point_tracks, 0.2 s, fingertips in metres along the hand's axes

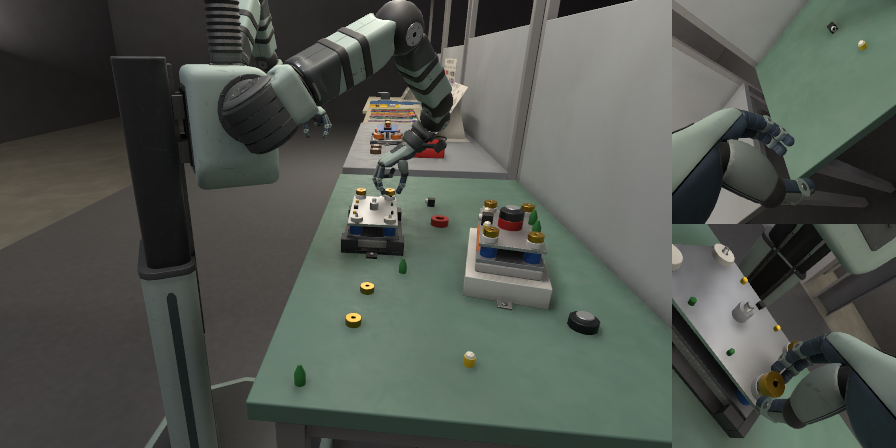R 137 -86 1050, -1 93 37, -100 0 -2, 25, tips 13 20 104, 20 59 105, 5 58 105, -8 34 55. L -65 -290 1363, 0 93 36, -100 1 -3, 37, tips 12 -15 105, 20 -64 105, 5 -64 105, -8 -34 55. Base. Camera 1248, 1 -93 -37
0: (392.7, 140.3, 1.005)
1: (398.8, 188.5, 1.050)
2: (380.7, 188.4, 1.049)
3 thumb: (0.013, 0.020, 0.104)
4 index: (0.020, 0.059, 0.105)
5 middle: (0.005, 0.058, 0.105)
6 ring: (-0.008, 0.034, 0.055)
10: (314.3, 94.8, 1.319)
11: (306.1, 133.4, 1.362)
12: (323.8, 133.4, 1.364)
13 thumb: (0.012, -0.015, 0.105)
14 index: (0.020, -0.064, 0.105)
15 middle: (0.005, -0.064, 0.105)
16 ring: (-0.008, -0.034, 0.055)
base: (0.000, 0.000, 0.000)

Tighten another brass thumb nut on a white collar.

0: (392.7, 140.0, 1.004)
1: (397.4, 188.3, 1.049)
2: (382.2, 188.3, 1.048)
3 thumb: (0.012, 0.023, 0.104)
4 index: (0.020, 0.057, 0.105)
5 middle: (0.005, 0.053, 0.105)
10: (314.2, 94.6, 1.318)
11: (306.0, 133.3, 1.361)
12: (323.7, 133.3, 1.363)
13 thumb: (0.012, -0.014, 0.105)
16 ring: (-0.008, -0.034, 0.054)
